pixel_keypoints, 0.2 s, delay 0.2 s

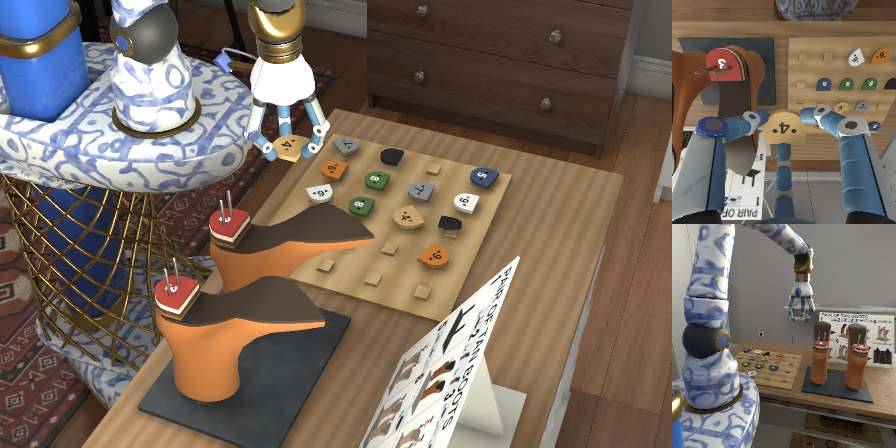R -69 -115 1343, 3 75 66, 80 -41 43, 41, tips 0 -28 146, 25 14 146, -25 14 146. Base. Camera 1100, -2 -75 -66

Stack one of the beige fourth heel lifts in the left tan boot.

R388305467383423471411404467t500513495i480490491m520489491
